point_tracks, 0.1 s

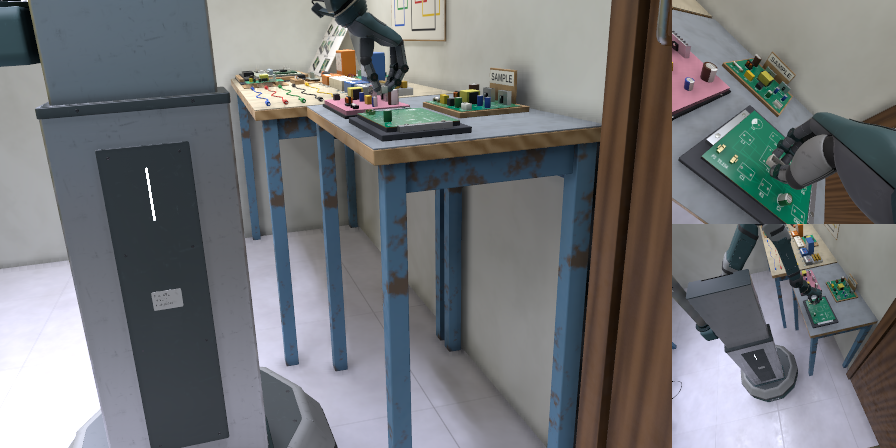R 91 -272 1158, 5 95 32, 98 -12 19, 7, tips 14 37 124, 24 59 125, 6 59 125. Base. Camera 993, -6 -95 -31
0: (379.8, 18.5, 1.120)
1: (375.0, 84.0, 1.155)
2: (388.3, 83.0, 1.160)
3: (0.014, 0.037, 0.124)
4: (0.024, 0.059, 0.125)
5: (0.006, 0.059, 0.125)
base: (0.000, 0.000, 0.000)

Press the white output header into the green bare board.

0: (379.7, 18.5, 1.120)
1: (376.7, 83.9, 1.156)
2: (386.5, 83.1, 1.160)
3: (0.015, 0.052, 0.119)
4: (0.022, 0.050, 0.122)
5: (0.005, 0.052, 0.122)
base: (-0.051, 0.000, 0.000)
